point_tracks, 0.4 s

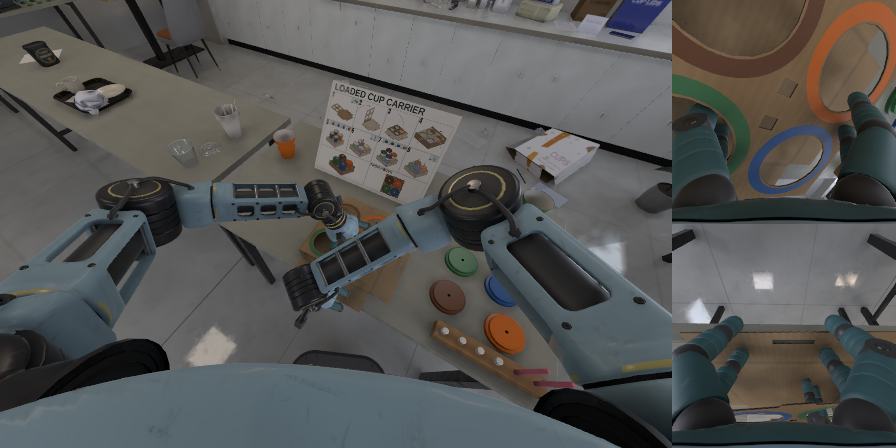R -23 182 625, 15 30 94, -87 -41 27, 74, tips 18 -45 131, 19 45 131, -19 45 131, -19 -46 131. L 56 57 670, 41 50 76, 91 -26 -33, 112, tips 19 66 131, 19 -66 131, -19 -67 131, -19 66 131. Base. Head 6 56. Camera 631, 0 -56 -83
0: (316.5, 288.1, 0.512)
1: (341.7, 298.5, 0.612)
2: (312.0, 281.5, 0.638)
3: (0.018, -0.045, 0.131)
4: (0.019, 0.045, 0.131)
5: (-0.019, 0.045, 0.131)
6: (-0.019, -0.046, 0.131)
10: (337.6, 221.9, 0.578)
11: (376.2, 237.1, 0.648)
12: (333.8, 247.5, 0.691)
13: (0.019, 0.066, 0.131)
14: (0.019, -0.066, 0.131)
15: (-0.019, -0.067, 0.131)
16: (-0.019, 0.066, 0.131)
base: (0.000, 0.000, 0.000)
head: (0.100, 0.980)

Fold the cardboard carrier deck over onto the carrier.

0: (317.4, 288.5, 0.521)
1: (342.1, 299.4, 0.620)
2: (312.6, 282.9, 0.646)
4: (0.019, 0.046, 0.131)
5: (-0.019, 0.049, 0.131)
6: (-0.019, -0.047, 0.132)
10: (340.6, 225.2, 0.589)
11: (376.8, 240.7, 0.663)
12: (334.5, 249.9, 0.702)
14: (0.019, -0.066, 0.132)
15: (-0.019, -0.066, 0.131)
